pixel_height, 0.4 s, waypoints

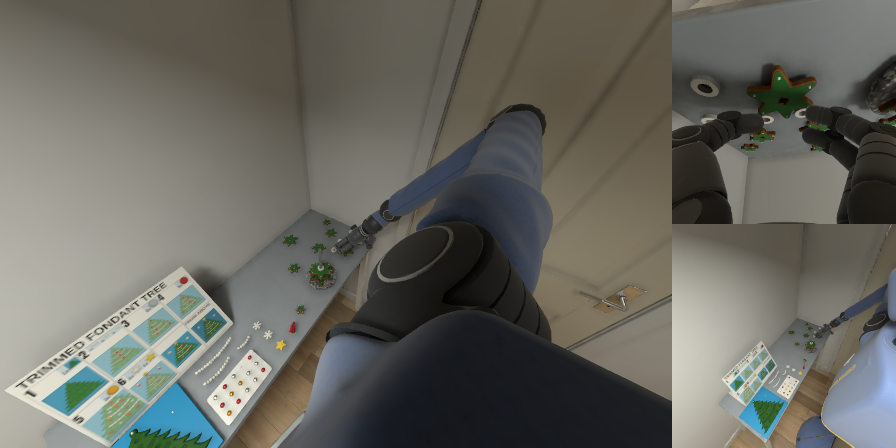R 41 853 763, -46 84 30, -68 -11 -73, 47, tips 0 -36 158, 15 34 160, -15 34 160. Base. Head -55 43. Camera 896, 0 68 73, 100 0 0

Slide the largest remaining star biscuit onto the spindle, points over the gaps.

R344247022500497500514t500493512i500508511m500508511
